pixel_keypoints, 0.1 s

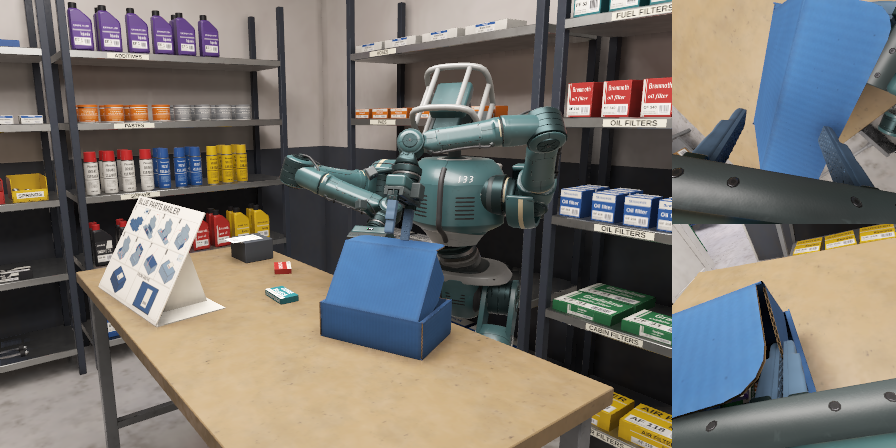R 44 100 1304, -49 64 -59, -79 -4 61, 2. L 141 18 1220, -17 98 -14, 49 20 85, 80. Base. Camera 1303, -1 -98 -20

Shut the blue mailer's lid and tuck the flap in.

R538510500524559495509557505 L568436500568518503550505498 B500500500
